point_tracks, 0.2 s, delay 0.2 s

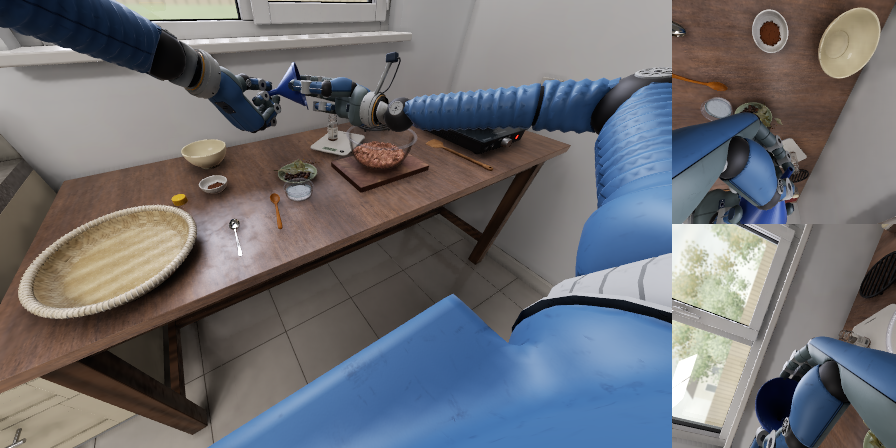R -105 -411 710, -99 -12 -7, 0 -51 86, 104, tips 26 8 198, 42 139 200, 11 137 199, -18 67 91. L -203 -388 715, 43 -65 63, -17 -74 -65, 9, tips 27 -57 198, 42 -91 199, 11 -93 200, -18 -69 90. Camera 444, 0 -74 -67
0: (339.8, 91.2, 0.719)
1: (297.1, 84.9, 0.657)
2: (302.2, 84.5, 0.764)
3: (0.026, 0.008, 0.198)
4: (0.042, 0.139, 0.200)
5: (0.011, 0.137, 0.199)
6: (-0.018, 0.067, 0.091)
10: (239.7, 106.8, 0.638)
11: (265.2, 87.8, 0.705)
12: (268.7, 98.6, 0.724)
13: (0.027, -0.057, 0.198)
14: (0.042, -0.091, 0.199)
15: (0.011, -0.093, 0.200)
16: (-0.018, -0.069, 0.090)

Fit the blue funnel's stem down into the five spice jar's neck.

0: (339.7, 91.2, 0.719)
1: (297.4, 84.9, 0.663)
2: (301.9, 84.5, 0.756)
3: (0.027, 0.021, 0.198)
4: (0.041, 0.131, 0.200)
5: (0.011, 0.131, 0.199)
6: (-0.018, 0.069, 0.091)
10: (239.6, 106.8, 0.638)
11: (264.8, 86.9, 0.703)
12: (268.8, 99.4, 0.725)
13: (0.027, -0.054, 0.198)
14: (0.042, -0.095, 0.199)
15: (0.012, -0.097, 0.200)
